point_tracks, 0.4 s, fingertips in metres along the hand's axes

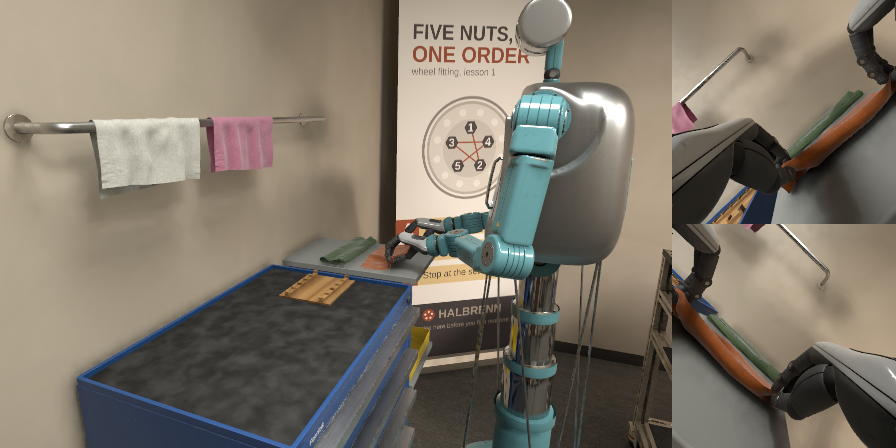R 259 66 1557, -59 70 41, -73 -68 11, 0, tips 15 40 123, 22 53 125, 5 52 125. L 178 110 1383, -55 68 49, 68 70 -21, 0, tips 15 -44 122, 19 -56 125, 4 -53 124. Base. Camera 1439, -1 -97 -24
0: (431.2, 217.8, 1.508)
1: (410.4, 243.6, 1.556)
2: (406.2, 239.7, 1.558)
3 thumb: (0.015, 0.040, 0.123)
4 index: (0.022, 0.053, 0.125)
5 middle: (0.005, 0.052, 0.125)
10: (416.1, 232.6, 1.325)
11: (394.0, 260.3, 1.381)
12: (389.5, 255.8, 1.385)
13 thumb: (0.015, -0.044, 0.122)
14 index: (0.019, -0.056, 0.125)
15 middle: (0.004, -0.053, 0.124)
base: (0.000, 0.000, 0.000)

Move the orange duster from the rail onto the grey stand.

0: (436.0, 220.4, 1.503)
1: (413.9, 245.3, 1.552)
2: (409.8, 241.3, 1.554)
3 thumb: (0.018, 0.063, 0.113)
4 index: (0.020, 0.036, 0.117)
5 middle: (0.005, 0.044, 0.120)
10: (421.3, 235.8, 1.320)
11: (397.8, 262.7, 1.377)
12: (393.4, 257.9, 1.381)
13 thumb: (0.018, -0.064, 0.112)
14 index: (0.020, -0.040, 0.118)
15 middle: (0.005, -0.047, 0.121)
